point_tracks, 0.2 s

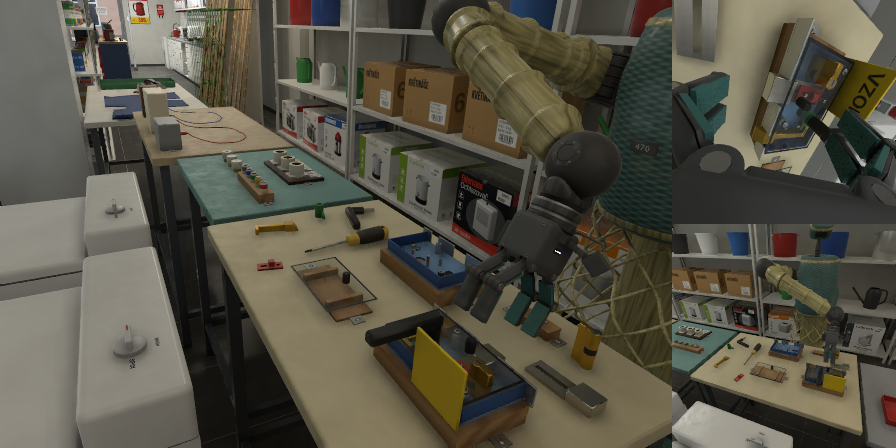R 214 130 615, -44 89 12, -75 -29 -60, 112. Camera 452, 2 -92 -40
0: (538.5, 240.6, 0.601)
1: (519.6, 327.6, 0.655)
2: (466.0, 311.3, 0.576)

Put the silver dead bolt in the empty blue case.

0: (559.1, 242.4, 0.577)
1: (546.3, 327.3, 0.640)
2: (486.2, 322.3, 0.567)
